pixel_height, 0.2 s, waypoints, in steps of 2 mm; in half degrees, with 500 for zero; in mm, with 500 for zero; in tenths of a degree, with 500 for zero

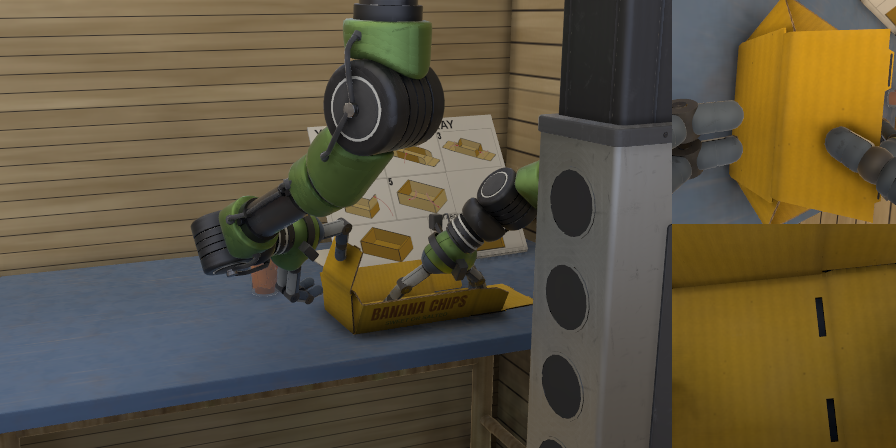R 157 472 1360, -17 84 51, 94 -3 35, 126, tips 0 -89 137, 12 82 142, -12 88 138. L -16 398 1273, 42 65 63, 67 -69 26, 46, tips 0 32 129, 12 -30 130, -12 -31 130. Base. Camera 1263, 0 24 97, 100 1 0

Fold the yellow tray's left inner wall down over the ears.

R435309387500499495500t500504503i500500500m500494504 L344280426504494508501t500500500i500500500m500499500 B500500500
